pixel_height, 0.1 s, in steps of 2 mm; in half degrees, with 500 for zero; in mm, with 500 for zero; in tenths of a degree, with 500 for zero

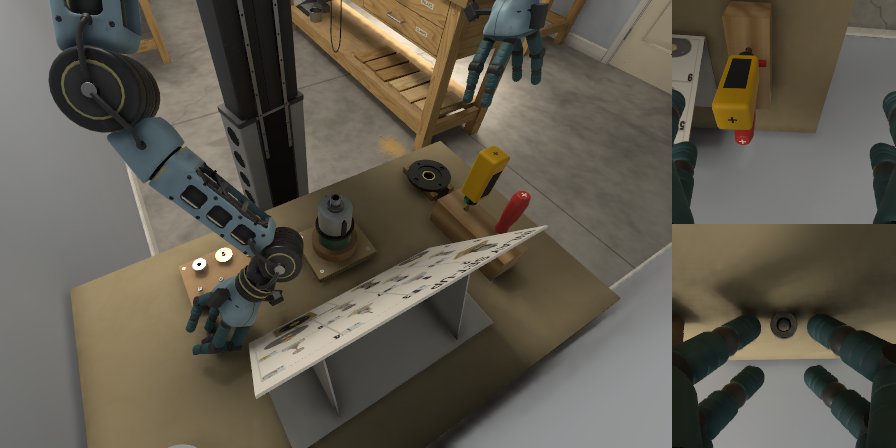R -218 595 196, -65 67 -36, 48 -1 -88, 26, tips 18 -21 131, 19 22 131, -19 21 131, -19 -21 131. L 302 320 550, 17 95 -25, 83 0 55, 112, tips 19 66 131, 19 -66 131, -19 -66 131, -19 66 131. Base. Camera 1442, 2 80 60, 100 -2 0

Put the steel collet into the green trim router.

R204335423500500500499t500502500i500498500m500498500r500502500 L502085561i500500500 B500500500
